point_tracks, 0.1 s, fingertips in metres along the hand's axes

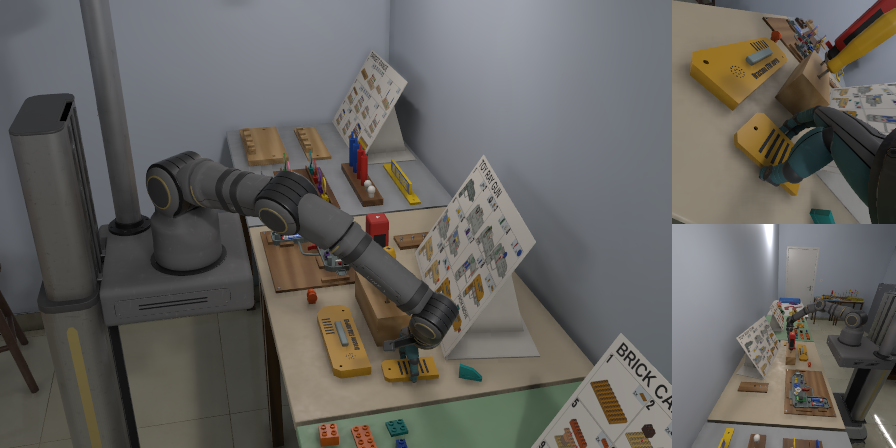R 144 275 1386, 1 89 45, -12 -45 88, 51, tips 13 7 104, 20 71 105, 5 71 105. Base. Camera 901, -1 -89 -46
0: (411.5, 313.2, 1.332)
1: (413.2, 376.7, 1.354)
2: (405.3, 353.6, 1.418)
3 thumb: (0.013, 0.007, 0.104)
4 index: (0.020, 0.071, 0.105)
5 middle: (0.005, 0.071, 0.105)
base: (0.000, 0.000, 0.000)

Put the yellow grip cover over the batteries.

0: (411.9, 304.4, 1.322)
1: (412.8, 366.0, 1.352)
2: (406.5, 348.0, 1.402)
3 thumb: (0.014, 0.022, 0.103)
4 index: (0.019, 0.063, 0.105)
5 middle: (0.005, 0.063, 0.104)
